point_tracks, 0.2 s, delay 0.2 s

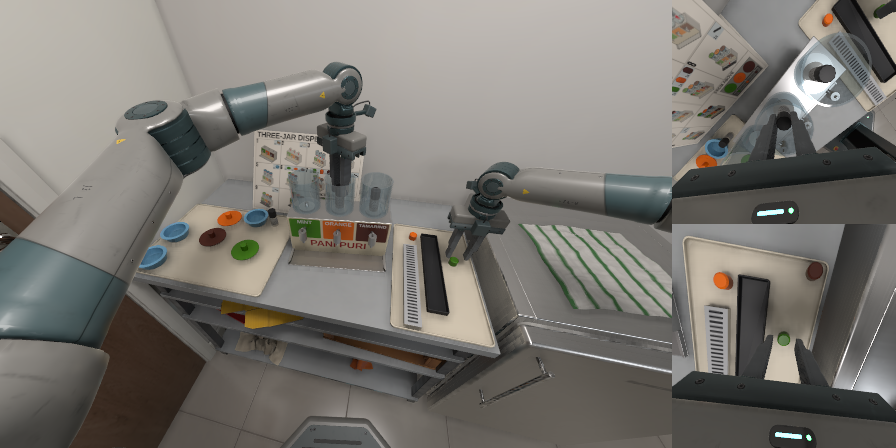R 374 92 688, 0 74 67, 98 13 -15, 41. L 11 -98 638, 0 74 67, 67 50 -55, 25. Base. Head 2 42. Camera 581, 0 -74 -67
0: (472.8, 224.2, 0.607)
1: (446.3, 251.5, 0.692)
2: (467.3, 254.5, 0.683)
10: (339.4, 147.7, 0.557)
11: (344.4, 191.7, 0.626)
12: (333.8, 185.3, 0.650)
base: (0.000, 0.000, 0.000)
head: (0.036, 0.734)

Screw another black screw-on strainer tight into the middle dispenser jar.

0: (472.7, 224.2, 0.607)
1: (446.3, 251.5, 0.692)
2: (467.2, 254.5, 0.683)
10: (339.5, 147.6, 0.557)
11: (346.1, 192.9, 0.621)
12: (332.3, 184.0, 0.655)
